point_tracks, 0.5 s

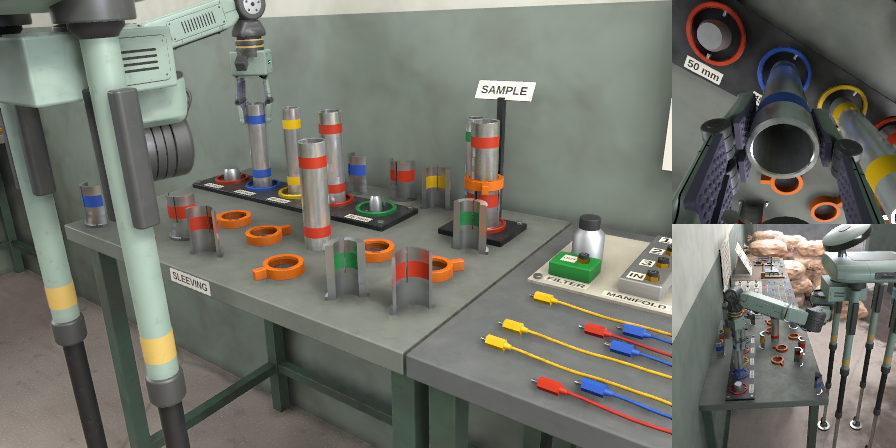R -188 -257 1433, 5 94 35, 98 2 -18, 43. Base. Camera 412, -5 -94 -34
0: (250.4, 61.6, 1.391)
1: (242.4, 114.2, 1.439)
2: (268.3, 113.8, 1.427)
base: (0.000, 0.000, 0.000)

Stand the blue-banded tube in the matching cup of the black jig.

0: (250.3, 62.0, 1.390)
1: (245.2, 114.6, 1.437)
2: (265.3, 114.3, 1.428)
